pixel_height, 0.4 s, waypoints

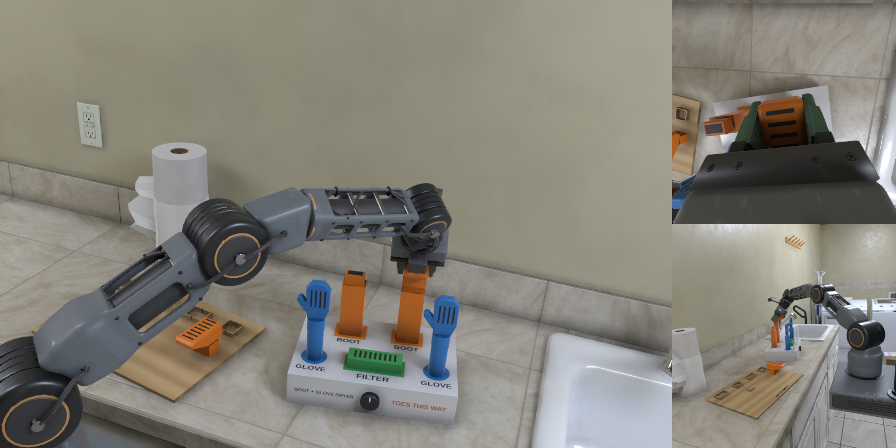R 183 584 1089, 8 81 57, 99 -1 -13, 43. Base. Camera 809, 3 42 90, 100 -6 0

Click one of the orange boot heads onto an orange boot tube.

R414268213499500501488 B500500500
